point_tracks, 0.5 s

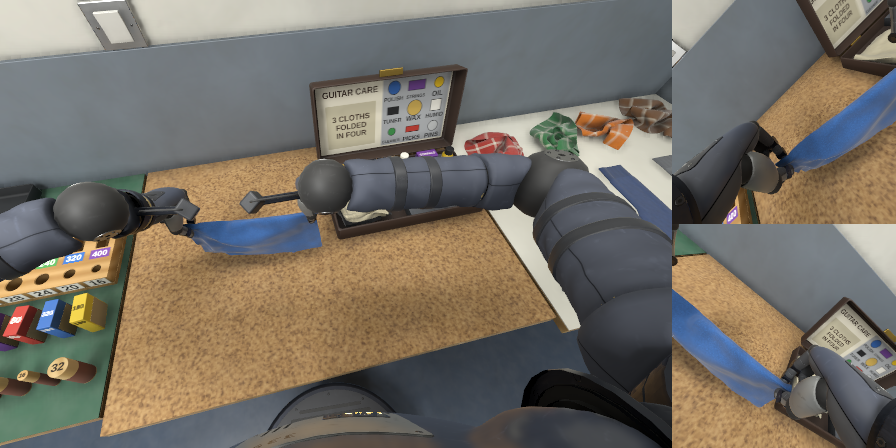R -51 -16 606, 1 58 82, -22 -80 56, 0, tips 16 41 122, 17 56 124, 7 45 63, -10 43 56, -22 42 51. L -292 12 587, 0 58 82, 5 82 -58, 0, tips 16 -41 123, 17 -55 124, 7 -45 63, -10 -43 56, -22 -42 51. Base. Head -8 55. Camera 626, 0 -58 -82
0: (305.0, 173.3, 0.508)
1: (311.1, 218.8, 0.601)
2: (309.4, 211.2, 0.612)
3: (0.016, 0.041, 0.122)
4: (0.017, 0.056, 0.124)
5: (0.007, 0.045, 0.063)
6: (-0.010, 0.043, 0.056)
7: (-0.022, 0.042, 0.051)
10: (159.1, 188.2, 0.489)
11: (187.3, 233.0, 0.581)
12: (189.7, 224.7, 0.593)
13: (0.016, -0.041, 0.123)
14: (0.017, -0.055, 0.124)
15: (0.007, -0.045, 0.063)
16: (-0.010, -0.043, 0.056)
17: (-0.022, -0.042, 0.051)
base: (0.000, 0.000, 0.000)
head: (-0.140, 0.958)

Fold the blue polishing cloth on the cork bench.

0: (307.1, 145.2, 0.512)
1: (312.4, 194.7, 0.604)
2: (310.6, 187.6, 0.616)
3: (0.019, 0.068, 0.109)
4: (0.021, 0.028, 0.109)
6: (-0.011, 0.043, 0.056)
10: (160.9, 157.8, 0.494)
11: (188.5, 207.1, 0.586)
12: (191.0, 199.3, 0.597)
13: (0.019, -0.070, 0.108)
14: (0.022, -0.027, 0.109)
16: (-0.011, -0.043, 0.056)
17: (-0.022, -0.042, 0.050)
head: (-0.143, 0.957)
